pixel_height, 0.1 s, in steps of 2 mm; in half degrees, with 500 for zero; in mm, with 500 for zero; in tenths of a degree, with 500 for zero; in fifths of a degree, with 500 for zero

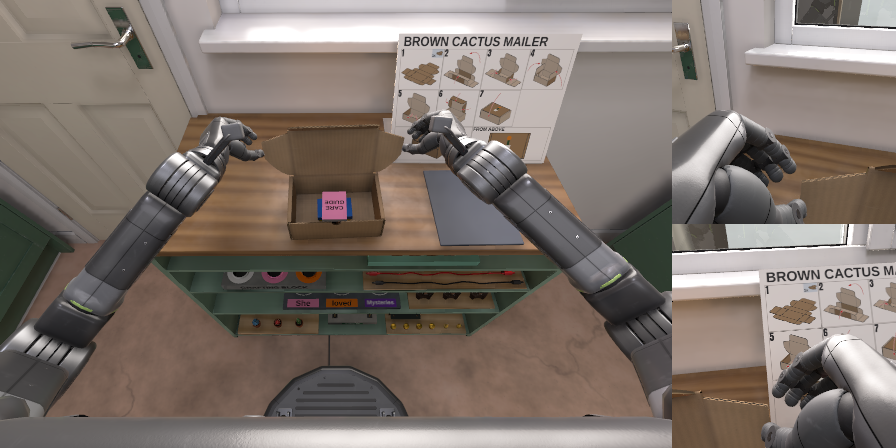R 156 433 498, -53 70 48, 41 -28 87, 23, tips 15 28 125, 21 66 126, 4 66 126, -12 67 121, -27 69 109. L -167 433 481, 47 71 53, 50 28 -82, 24, tips 15 -27 124, 21 -66 125, 4 -66 125, -12 -66 122, -28 -69 109. Base. Head 0 55. Camera 1400, 0 83 55, 100 0 0

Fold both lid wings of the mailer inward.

R402140479500501500499t500500500i500500500m500500500r500500500l500500500 L262145479499500499501t500500500i499499500m500500500r500500500l500501500 B500500500
